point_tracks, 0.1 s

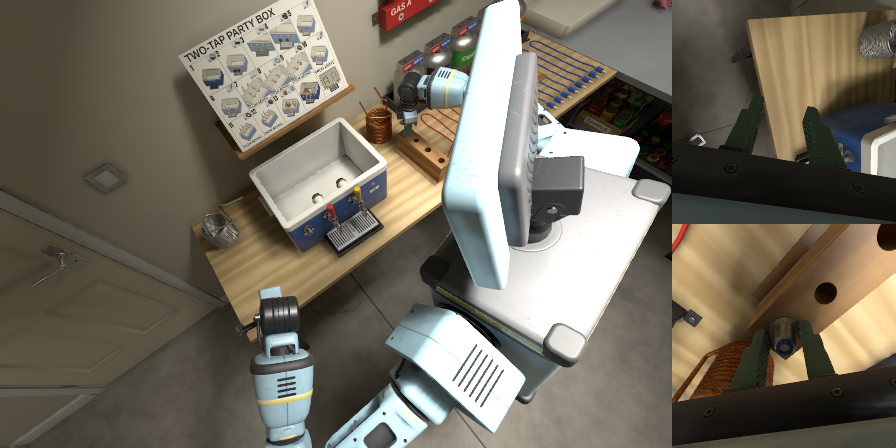R 288 -379 1247, 16 45 88, 5 88 -46, 31. L -170 222 797, -29 22 93, -23 -96 15, 41. Base. Camera 1079, -16 -46 -87
0: (408.1, 105.4, 1.142)
1: (405.7, 124.1, 1.259)
2: (407.7, 133.5, 1.236)
10: (273.6, 311.9, 0.685)
11: (266.5, 297.7, 0.802)
12: (271.1, 321.5, 0.793)
base: (0.000, 0.000, 0.000)

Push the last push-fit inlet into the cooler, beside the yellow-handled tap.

0: (408.0, 105.4, 1.142)
1: (406.3, 126.9, 1.252)
2: (407.1, 130.7, 1.243)
10: (273.5, 311.9, 0.685)
11: (266.5, 297.7, 0.802)
12: (271.1, 321.5, 0.793)
